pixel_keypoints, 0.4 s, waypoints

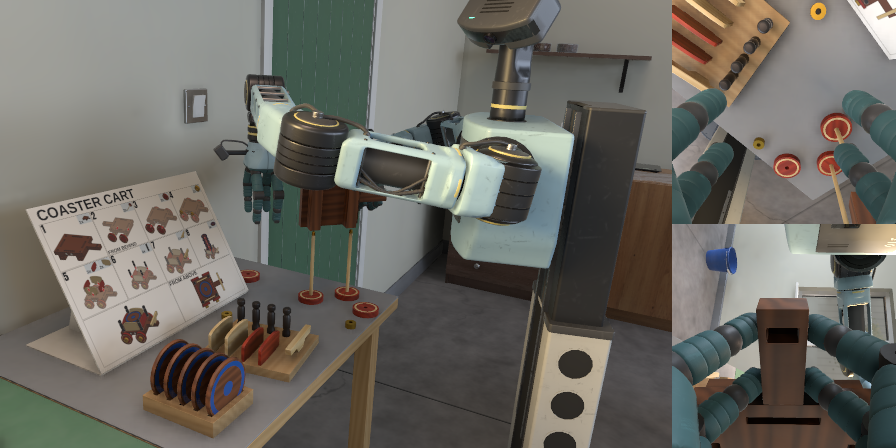R 81 -67 1275, 31 38 -87, 9 -93 -37, 19, tips 20 -18 130, 19 17 130, -19 17 130, -19 -18 130. L -143 -26 1081, -6 96 26, -33 -26 91, 65, tips 19 41 131, 19 -41 131, -19 -41 131, -19 41 131. Base. Camera 533, 5 -96 -28

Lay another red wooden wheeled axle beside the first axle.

R518429500534461498535446502t499526487i499463476m499462475r499539475 L427386500421470502431488497t500500500i500500500m500500500r500500500 B500500500
